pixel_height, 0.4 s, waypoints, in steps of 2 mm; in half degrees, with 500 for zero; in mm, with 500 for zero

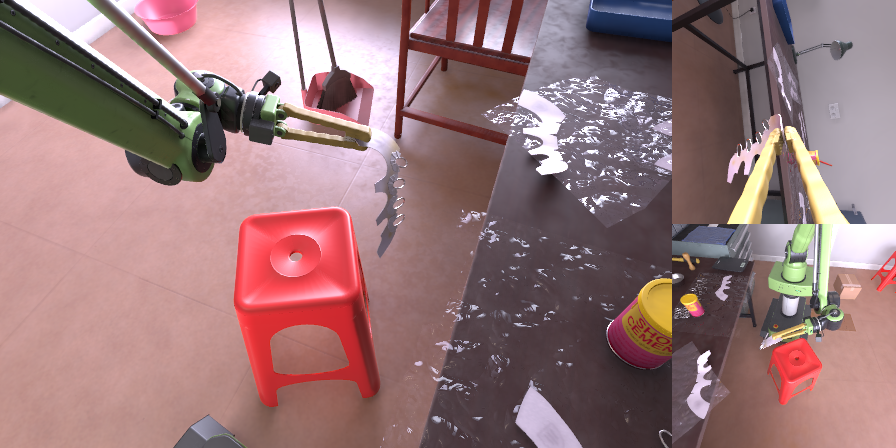R 9 459 534, 97 23 -12, 23 -97 -3, 1. Camera 1277, -5 79 62, 100 7 0

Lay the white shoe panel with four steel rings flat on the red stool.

R306187345500484502499
